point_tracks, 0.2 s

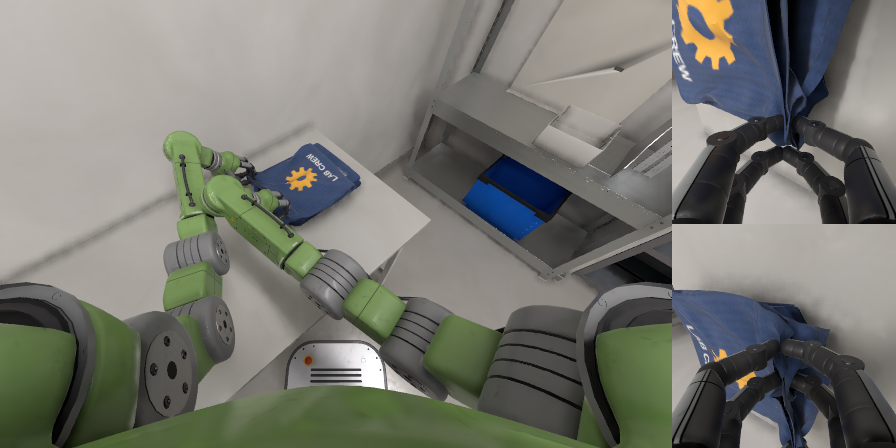R -176 -43 757, 28 7 96, -69 71 15, 0, tips 18 -10 144, 18 5 143, -18 9 145, -18 -9 144. L -308 -173 841, 33 7 94, -66 73 18, 2, tips 18 14 146, 18 -5 145, -18 -6 147, -18 4 147. Base. Head 0 58. Camera 719, 0 -53 -85
0: (257.7, 204.3, 0.642)
1: (282.0, 207.4, 0.756)
2: (277.9, 211.9, 0.759)
3: (0.018, -0.010, 0.144)
4: (0.018, 0.005, 0.143)
5: (-0.018, 0.009, 0.145)
6: (-0.018, -0.009, 0.144)
10: (221.8, 163.9, 0.729)
11: (246.2, 176.6, 0.843)
12: (250.0, 171.8, 0.839)
13: (0.018, 0.014, 0.146)
14: (0.018, -0.005, 0.145)
15: (-0.018, -0.006, 0.147)
16: (-0.018, 0.004, 0.147)
base: (0.000, 0.000, 0.000)
head: (0.000, 1.013)

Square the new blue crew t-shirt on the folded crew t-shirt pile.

0: (257.5, 206.1, 0.646)
1: (281.0, 209.5, 0.761)
2: (276.8, 213.8, 0.763)
3: (0.019, 0.016, 0.128)
4: (0.018, -0.028, 0.118)
5: (-0.018, -0.030, 0.117)
6: (-0.018, 0.030, 0.118)
10: (219.8, 166.2, 0.732)
11: (244.8, 178.6, 0.846)
12: (248.1, 174.3, 0.842)
13: (0.018, 0.001, 0.140)
14: (0.018, 0.012, 0.136)
15: (-0.018, 0.018, 0.134)
16: (-0.018, -0.021, 0.133)
head: (-0.002, 1.013)
